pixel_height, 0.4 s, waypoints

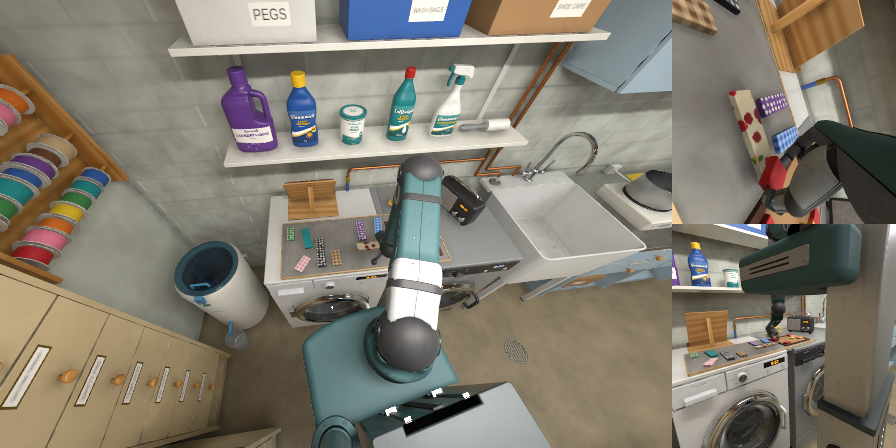R 234 893 560, 41 90 14, -32 0 95, 22, tips 15 21 124, 16 72 125, 6 44 67. Base. Camera 958, 0 79 61, 100 0 0

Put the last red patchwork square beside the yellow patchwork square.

R405234064498531511485t500504499i500496499m500500500 B500500500
